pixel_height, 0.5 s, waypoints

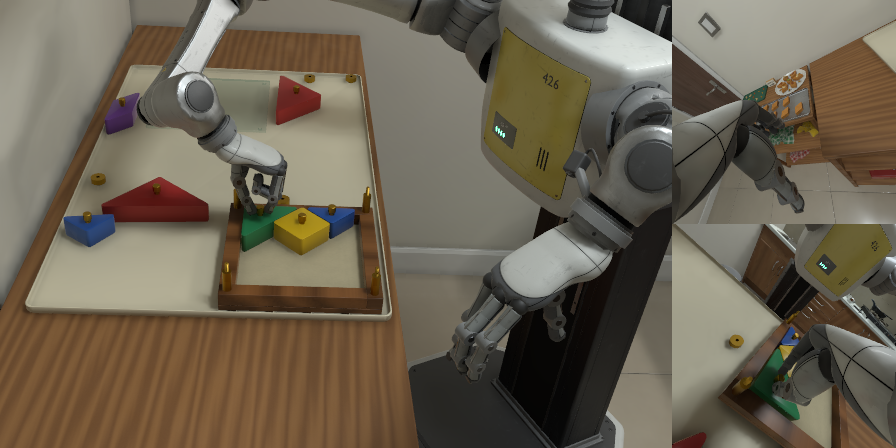R -81 743 1114, 3 100 -3, 99 -3 13, 4, tips 16 36 134, 17 63 136, 7 49 68, -11 47 60. L 220 577 629, 0 100 0, 90 0 43, 104, tips 9 10 133, 25 -112 135, 6 -113 135, -11 -113 131. Base. Camera 810, 3 57 82, 100 -6 0

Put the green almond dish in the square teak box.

R260203070500500500514t499491500i499511500m500500505r500498506 L507340234500500500500 B500500500
